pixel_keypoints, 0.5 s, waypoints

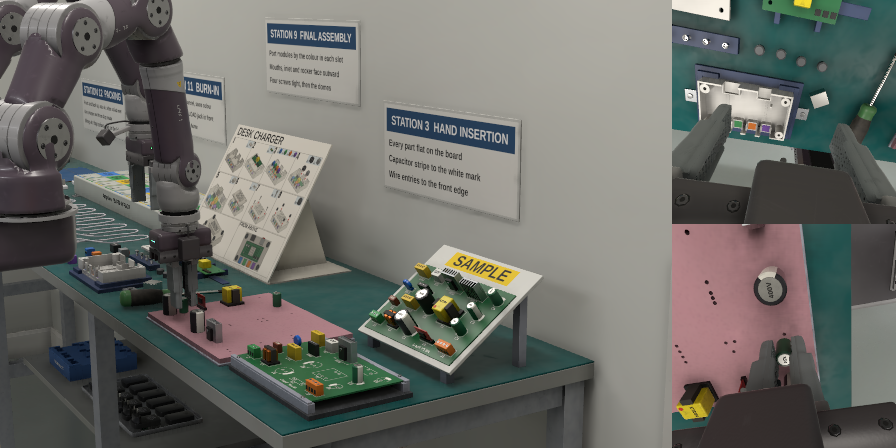R -259 128 1904, 2 98 21, -86 12 -49, 15. L -369 -48 2200, 1 98 20, 51 17 -85, 94. Base. Camera 555, -1 -98 -21

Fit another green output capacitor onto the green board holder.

R373489453384594453367599454 L310372500323469500302456500 B500500500
